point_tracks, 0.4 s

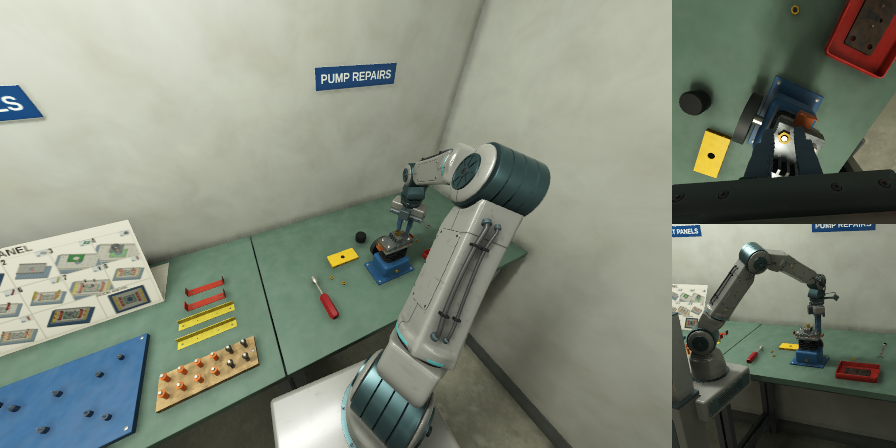R 245 22 819, 0 76 65, 82 38 -44, 21. Base. Head -20 41. Camera 727, 0 -76 -66
0: (409.2, 202.1, 0.741)
1: (396.9, 226.8, 0.828)
2: (407.5, 231.1, 0.810)
base: (0.000, 0.000, 0.000)
head: (-0.354, 0.715)

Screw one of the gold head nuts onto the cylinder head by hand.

0: (409.3, 202.1, 0.741)
1: (399.7, 227.7, 0.824)
2: (404.6, 230.2, 0.814)
